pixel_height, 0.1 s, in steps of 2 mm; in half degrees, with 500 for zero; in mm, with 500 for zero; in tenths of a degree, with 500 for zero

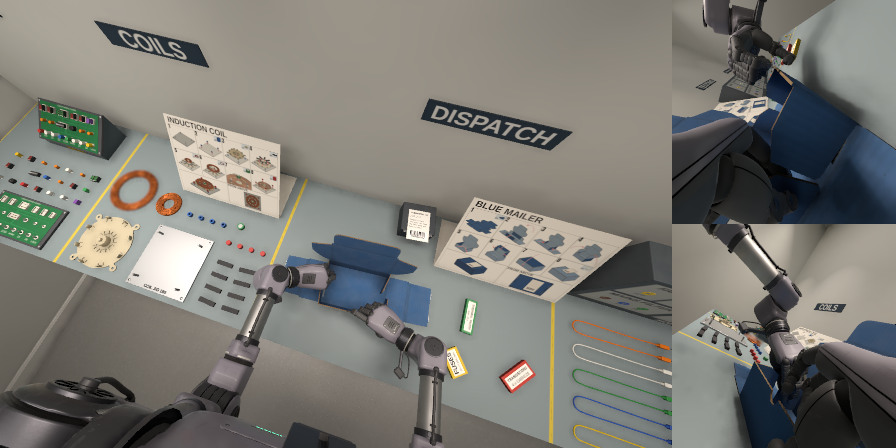R 78 859 23, -49 82 28, -62 -56 56, 29, tips 16 16 108, 24 76 109, 5 44 74, -11 40 66, -27 38 59. L -35 893 162, 34 83 44, -93 22 30, 0, tips 15 -42 123, 21 -53 125, 5 -54 124, -12 -43 56, -28 -40 51. Base. Camera 1788, 0 93 36, 100 0 0

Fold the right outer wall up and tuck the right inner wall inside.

R360309465500500500501t500500500i501500500m500499500r500501500l500500499 L325274445499500500500t507472487i499517492m500518489r500500500l500500500
